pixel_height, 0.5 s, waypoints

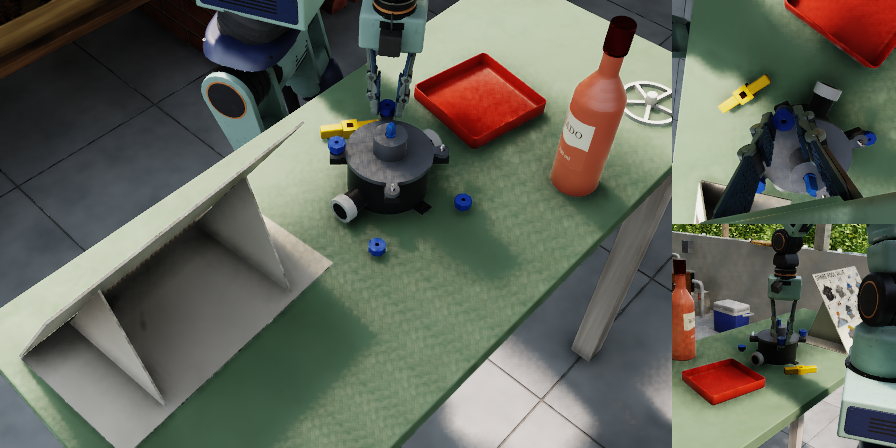R 81 886 1002, -1 100 -1, 99 1 -15, 25. Camera 992, 0 77 64, 100 0 0

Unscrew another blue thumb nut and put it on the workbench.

R388100106499590498511
